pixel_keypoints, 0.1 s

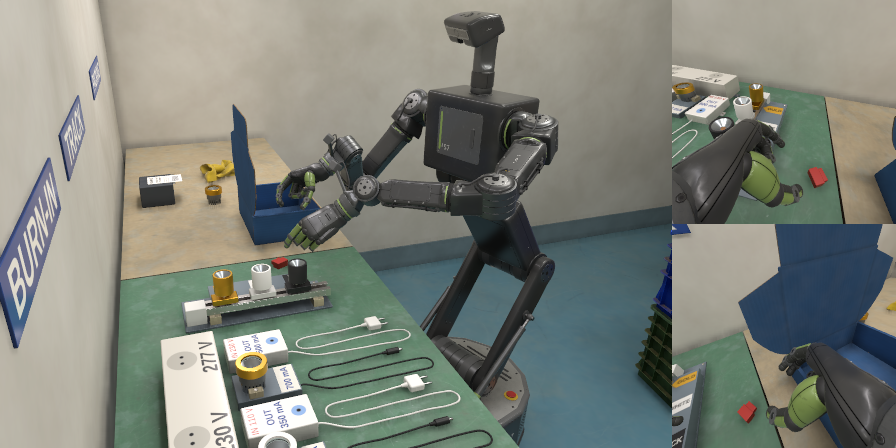R -123 -58 1553, -31 91 -29, -90 -18 39, 55, tips 15 12 124, 24 81 125, 6 82 125, -10 41 66, -21 39 59. L -94 39 1415, -48 52 71, 68 -30 67, 41, tips 15 -9 125, 15 -85 125, 6 -44 74, -10 -41 66, -21 -39 60. Base. Camera 714, 0 -92 -40

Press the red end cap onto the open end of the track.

R469411500468471499443464501t500500500i500501500m500501500r500500499l500500500 L479490515466523511452533515t500499500i500502500m500500500r500500500l500499500 B500500500
